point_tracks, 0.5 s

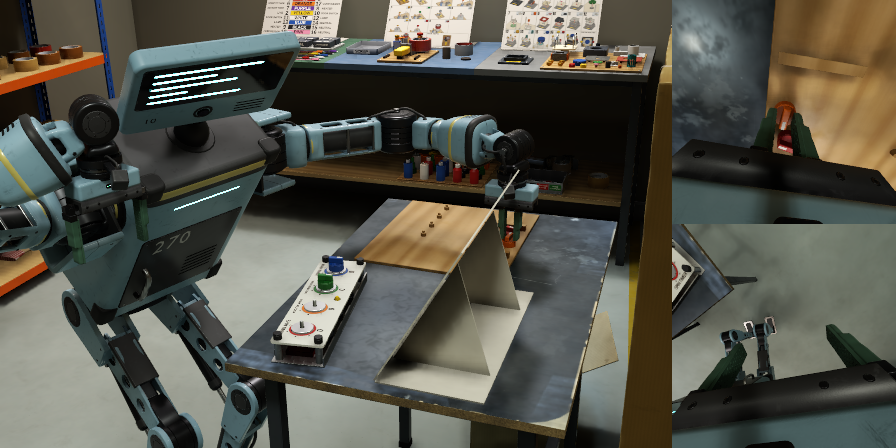R -367 33 1332, 3 93 37, -67 29 -68, 109. L 401 23 1884, 4 93 38, -87 -15 46, 21. Base. Camera 776, -4 -93 -37
0: (100.6, 173.2, 1.288)
1: (143.6, 231.3, 1.376)
2: (75.4, 255.7, 1.288)
10: (510.9, 183.9, 1.839)
11: (500.1, 231.5, 1.894)
12: (517.2, 234.3, 1.875)
base: (0.000, 0.000, 0.000)

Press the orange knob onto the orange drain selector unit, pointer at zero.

0: (100.7, 173.3, 1.288)
1: (143.7, 231.4, 1.376)
2: (75.5, 255.8, 1.288)
10: (509.9, 182.5, 1.836)
11: (503.5, 230.9, 1.886)
12: (511.9, 232.3, 1.877)
